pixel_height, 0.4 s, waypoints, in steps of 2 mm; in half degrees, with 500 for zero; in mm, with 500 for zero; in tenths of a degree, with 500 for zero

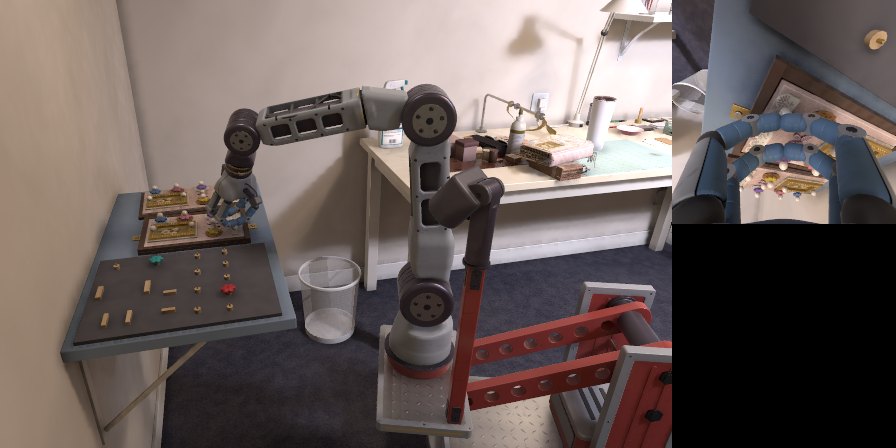R -252 529 1086, -24 94 24, -72 -1 -69, 0, tips 19 -8 130, 18 4 128, -18 6 131, -18 -7 130. Base. Camera 1382, 0 44 90, 100 0 0

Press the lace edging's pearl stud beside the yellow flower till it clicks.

R230227418500500500500t500503498i500496499m500495497r500505497 B500500500
